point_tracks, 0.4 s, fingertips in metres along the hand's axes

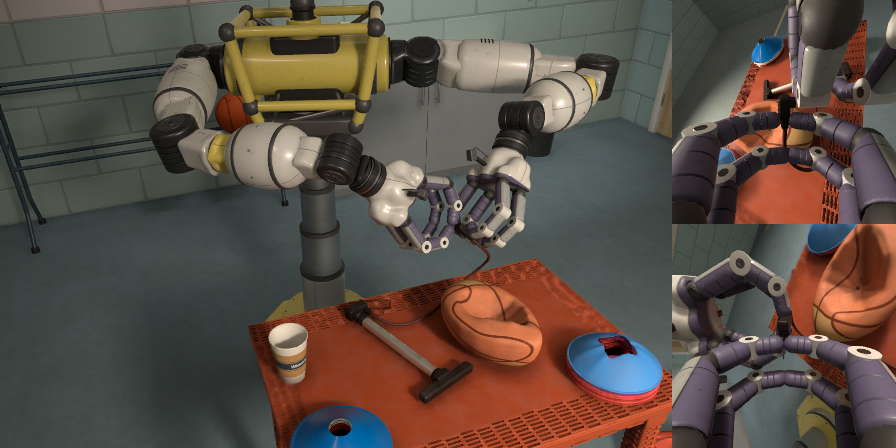R 261 8 1379, 75 42 51, -39 90 -18, 0, tips 29 -13 210, 29 13 211, -29 9 209, -29 -9 209. L 325 46 1351, -38 91 -19, -48 -2 88, 10, tips 30 18 211, 29 -17 211, -29 -1 207, -29 17 208. Camera 1639, -4 -87 -50
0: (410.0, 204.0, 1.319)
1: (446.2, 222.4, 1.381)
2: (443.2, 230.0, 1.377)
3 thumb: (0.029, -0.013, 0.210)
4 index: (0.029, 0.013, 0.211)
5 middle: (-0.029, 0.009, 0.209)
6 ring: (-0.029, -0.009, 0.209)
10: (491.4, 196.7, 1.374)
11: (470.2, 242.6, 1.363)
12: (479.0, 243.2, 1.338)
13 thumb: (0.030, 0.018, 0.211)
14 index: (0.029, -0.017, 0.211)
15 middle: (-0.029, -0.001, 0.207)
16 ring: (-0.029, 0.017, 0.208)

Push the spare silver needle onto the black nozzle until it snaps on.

0: (409.9, 204.0, 1.319)
1: (446.3, 221.7, 1.381)
2: (442.8, 230.7, 1.377)
3 thumb: (0.029, -0.016, 0.211)
4 index: (0.029, 0.016, 0.211)
5 middle: (-0.029, 0.012, 0.210)
6 ring: (-0.029, -0.011, 0.210)
10: (491.7, 196.6, 1.373)
11: (471.8, 242.6, 1.358)
12: (477.8, 243.0, 1.341)
13 thumb: (0.030, -0.004, 0.196)
14 index: (0.029, 0.015, 0.190)
15 middle: (-0.029, 0.025, 0.188)
16 ring: (-0.029, -0.011, 0.190)
